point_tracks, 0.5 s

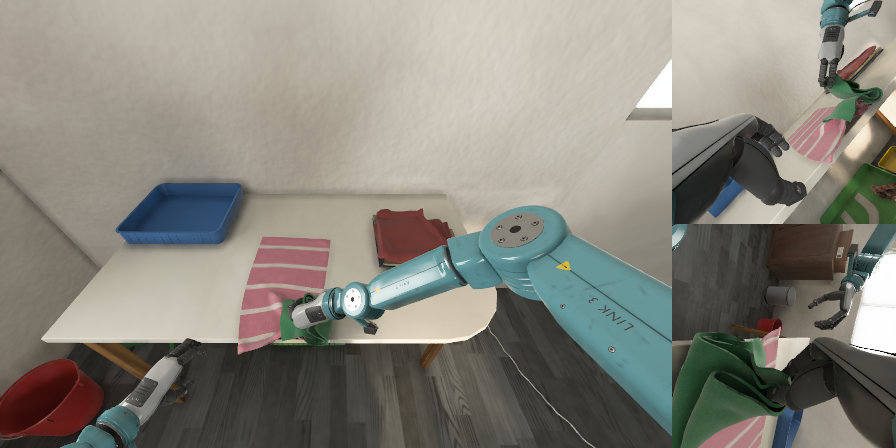R -82 209 653, -26 2 97, -88 41 -24, 0, tips 19 36 125, 21 51 126, 3 50 125. L -313 318 558, 13 29 95, -22 94 -25, 51, tips 14 -14 124, 21 -80 125, 4 -80 125. Base. Head 0 42. Camera 712, 0 -74 -67
0: (310.8, 320.2, 0.537)
1: (306.8, 301.7, 0.655)
2: (299.7, 305.5, 0.651)
3: (0.019, 0.036, 0.125)
4: (0.021, 0.051, 0.126)
5: (0.003, 0.050, 0.125)
10: (148.3, 384.2, 0.444)
11: (187.7, 384.6, 0.549)
12: (199.4, 349.6, 0.567)
13: (0.014, -0.014, 0.124)
14: (0.021, -0.080, 0.125)
15: (0.004, -0.080, 0.125)
base: (0.000, 0.000, 0.000)
head: (0.000, 0.734)

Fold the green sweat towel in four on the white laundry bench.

0: (285.0, 336.0, 0.539)
1: (294.4, 311.6, 0.659)
2: (287.6, 315.3, 0.658)
3: (0.021, 0.078, 0.102)
4: (0.018, 0.023, 0.111)
5: (0.005, 0.037, 0.118)
10: (148.3, 384.3, 0.444)
11: (187.7, 384.7, 0.549)
12: (199.4, 349.6, 0.567)
13: (0.015, -0.013, 0.124)
